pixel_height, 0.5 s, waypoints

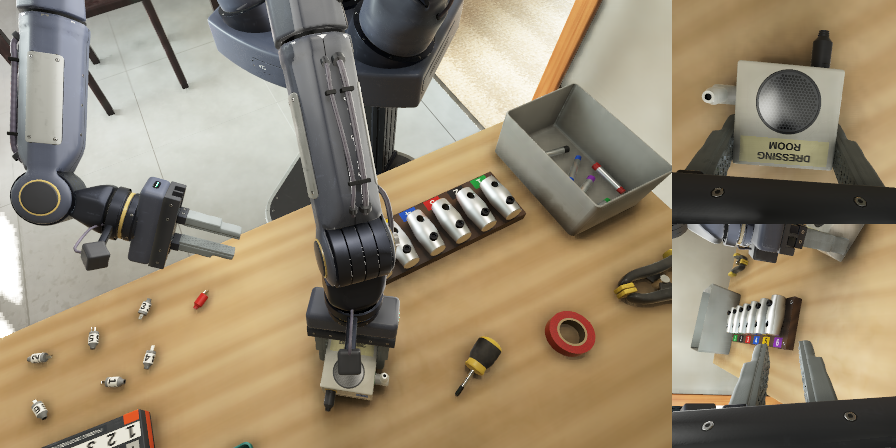R -180 520 284, 90 43 -9, -41 77 -48, 25. L -13 621 151, -4 97 -25, -99 0 16, 70. Camera 648, -5 86 51, 100 6 0

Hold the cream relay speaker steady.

R228241128500500500500 L351352033500500500524
